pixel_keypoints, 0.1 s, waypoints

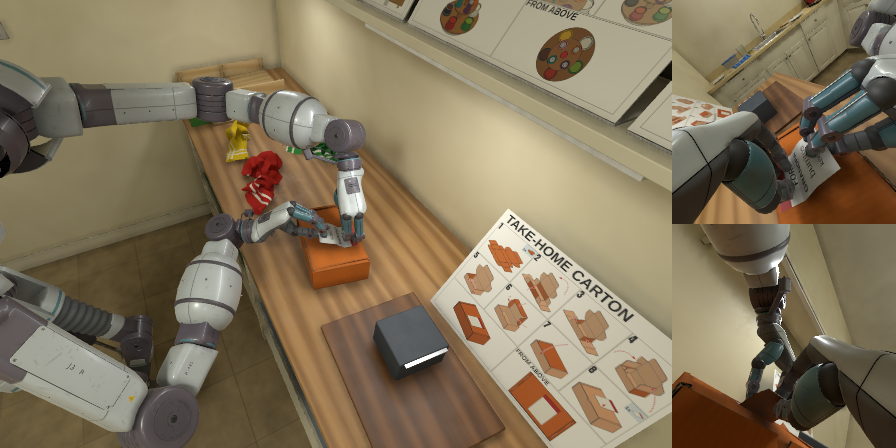R -42 18 955, 90 36 24, 42 -62 -67, 0, tips 22 46 153, 30 67 154, 6 67 155. L 31 19 982, -1 71 71, -26 -69 68, 12, tips 22 -43 151, 29 -75 153, 6 -76 153. Base. Camera 1659, 2 -71 -70

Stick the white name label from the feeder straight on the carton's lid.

R441483498481515505486501492t500487500i500511501m500511500 L512462505508503509513521498t499511503i500495501m500494502 B500500500
